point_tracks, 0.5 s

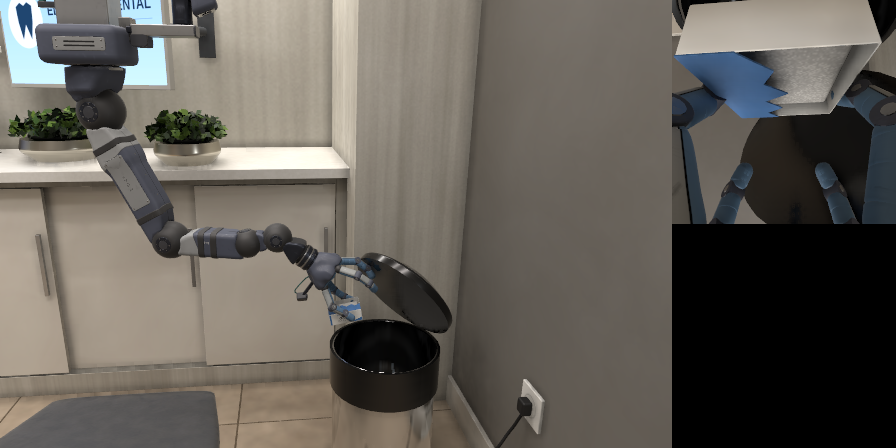R 62 174 1246, 81 56 16, 41 -75 52, 110, tips 0 -67 146, 63 2 146, 0 59 147, -59 0 147. Base. Camera 1012, 1 -96 -27
0: (320.7, 266.5, 1.228)
1: (349.6, 314.7, 1.213)
2: (369.9, 272.0, 1.280)
3: (0.000, -0.067, 0.146)
4: (0.063, 0.002, 0.146)
5: (0.000, 0.059, 0.147)
6: (-0.059, 0.000, 0.147)
base: (0.000, 0.000, 0.000)

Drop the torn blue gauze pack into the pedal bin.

0: (346.5, 256.9, 1.268)
1: (374.1, 303.8, 1.250)
2: (394.1, 263.5, 1.314)
3: (0.000, -0.065, 0.147)
4: (0.059, -0.001, 0.147)
5: (0.000, 0.060, 0.147)
